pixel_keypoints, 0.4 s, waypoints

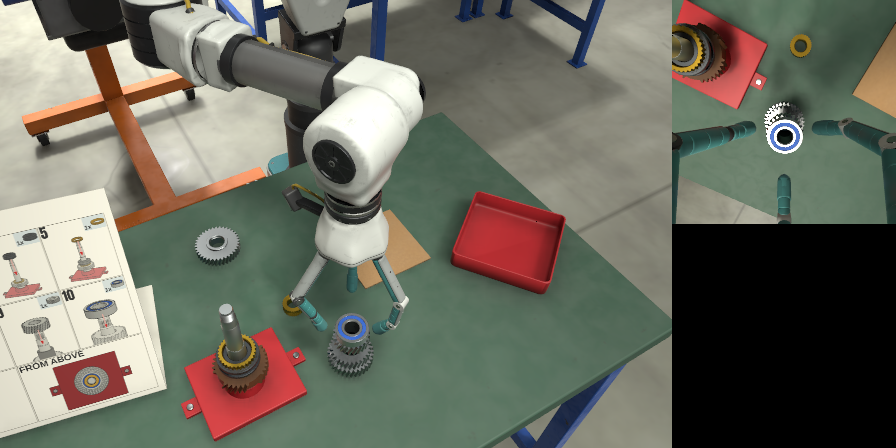R 19 116 756, 1 67 74, 90 -34 29, 69, tips 0 -41 199, 35 21 200, -35 20 200. Base. Camera 765, -1 -67 -75

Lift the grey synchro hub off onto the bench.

R473468371443592386507554389t500500500i500499499m500500499 B500500500
